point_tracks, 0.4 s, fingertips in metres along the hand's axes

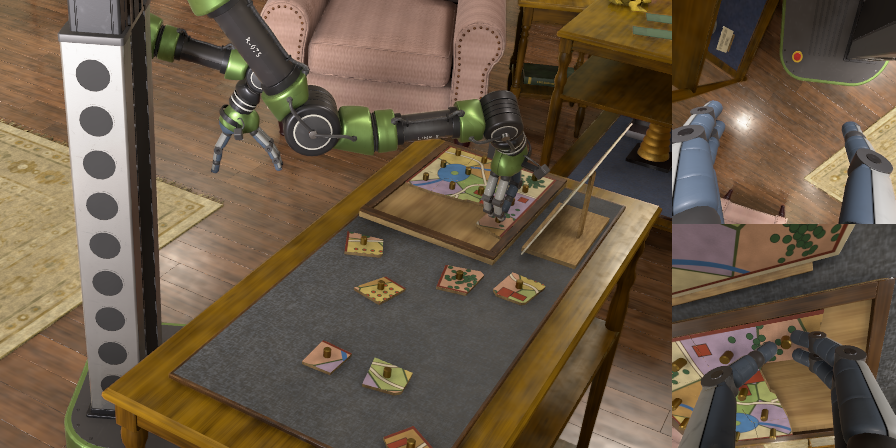R 327 -30 1964, -6 85 52, -61 38 -69, 15, tips 0 -16 145, 12 16 146, -12 16 146. L -206 -136 2288, 10 85 51, -99 7 9, 126, tips 0 75 145, 12 -74 147, -12 -74 147. Base. Camera 1826, 6 -85 -52
0: (509.7, 154.0, 1.902)
1: (504.7, 204.7, 1.977)
2: (495.9, 211.2, 1.952)
3 thumb: (0.000, -0.016, 0.145)
4 index: (0.012, 0.016, 0.146)
5 middle: (-0.012, 0.016, 0.146)
10: (238.0, 116.5, 2.227)
11: (214.6, 166.0, 2.294)
12: (277.2, 161.5, 2.282)
13 thumb: (0.000, 0.075, 0.145)
14 index: (0.012, -0.074, 0.147)
15 middle: (-0.012, -0.074, 0.147)
base: (0.000, 0.000, 0.000)

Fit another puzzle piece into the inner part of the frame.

0: (493.8, 155.1, 1.845)
1: (486.8, 206.4, 1.922)
2: (482.4, 214.8, 1.893)
4 index: (0.012, 0.015, 0.146)
10: (238.0, 116.5, 2.227)
11: (214.6, 166.1, 2.294)
12: (277.2, 161.6, 2.282)
